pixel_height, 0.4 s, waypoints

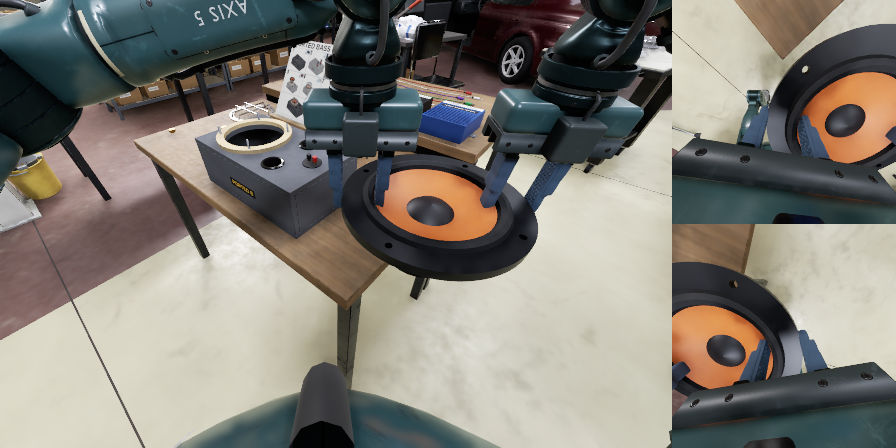R 214 207 268, -2 100 1, 100 2 -10, 40. L 28 207 276, 2 100 -2, 99 -3 -10, 40. Base. Head -2 43. Camera 534, 0 68 74, 100 0 0

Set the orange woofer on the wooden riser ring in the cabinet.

R512198330499496498487 L355190331501497501487 B524539479
